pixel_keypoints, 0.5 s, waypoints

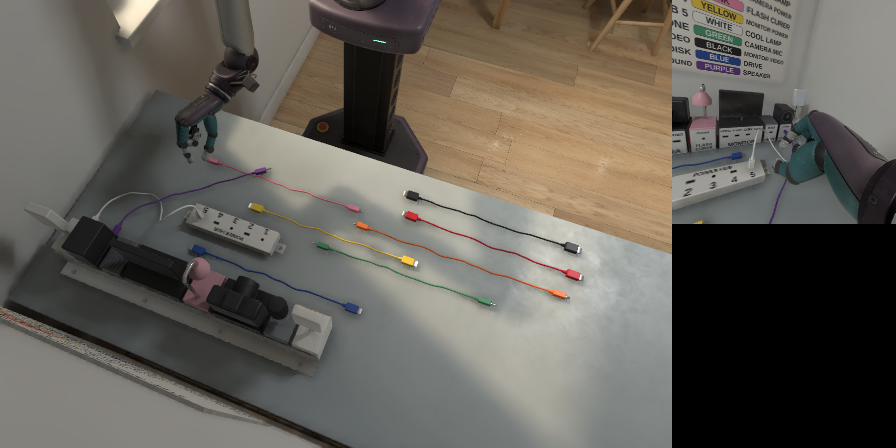R -308 -151 1037, -8 91 42, -80 19 -57, 8, tips 15 31 124, 16 63 125, 6 43 74, -10 40 66, -21 39 60. Base. Camera 1797, -1 -43 -90

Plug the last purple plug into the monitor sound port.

R369324539401384554395397547t499500500i500499500m500500500r500500500l500500500 B500500500
